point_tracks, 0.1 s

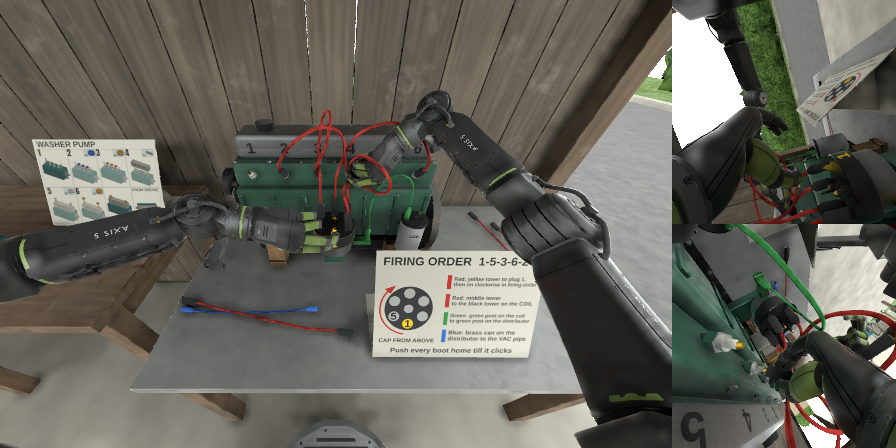R 46 -143 589, -75 -10 66, -23 97 -12, 12, tips 14 32 124, 24 59 125, 5 60 124, -10 43 56, -22 42 51. L -38 16 480, 65 -11 76, -74 -35 58, 68, tips 15 -5 124, 24 -88 125, 6 -88 125, -10 -40 66, -22 -39 59. Base. Head 0 41. Camera 676, 0 -75 -66
0: (394.6, 165.5, 0.510)
1: (353.8, 163.0, 0.591)
2: (351.1, 174.5, 0.587)
3: (0.014, 0.032, 0.124)
4: (0.024, 0.059, 0.125)
5: (0.005, 0.060, 0.124)
6: (-0.010, 0.043, 0.056)
7: (-0.022, 0.042, 0.051)
10: (268.7, 240.0, 0.390)
11: (303.9, 223.3, 0.506)
12: (332.3, 238.4, 0.455)
13: (0.015, -0.005, 0.124)
14: (0.024, -0.088, 0.125)
15: (0.006, -0.088, 0.125)
16: (-0.010, -0.040, 0.066)
17: (-0.022, -0.039, 0.059)
base: (0.000, 0.000, 0.000)
head: (0.000, 0.720)

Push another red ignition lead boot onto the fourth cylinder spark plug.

0: (393.3, 166.4, 0.516)
1: (352.6, 166.0, 0.596)
2: (350.9, 173.1, 0.593)
3: (0.018, 0.061, 0.112)
4: (0.021, 0.044, 0.120)
5: (0.005, 0.047, 0.118)
10: (268.6, 239.9, 0.390)
11: (303.8, 223.2, 0.506)
12: (332.2, 238.3, 0.455)
13: (0.015, -0.006, 0.124)
16: (-0.010, -0.040, 0.065)
17: (-0.021, -0.039, 0.059)
